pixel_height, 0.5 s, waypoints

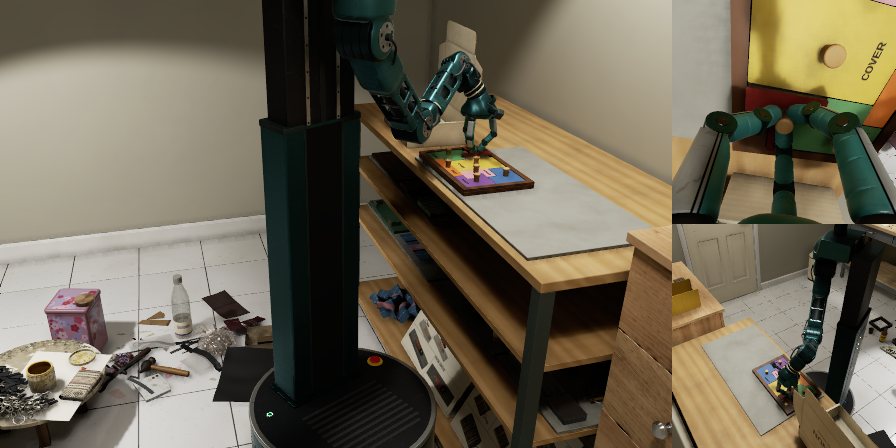R 395 624 1840, 0 100 -1, -100 0 8, 8, tips 0 -12 151, 11 6 151, -11 6 152. Base. Camera 675, 0 42 91, 100 1 0

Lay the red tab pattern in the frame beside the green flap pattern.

R474149043500500500492t500514492i482489488m519489488 B500500500
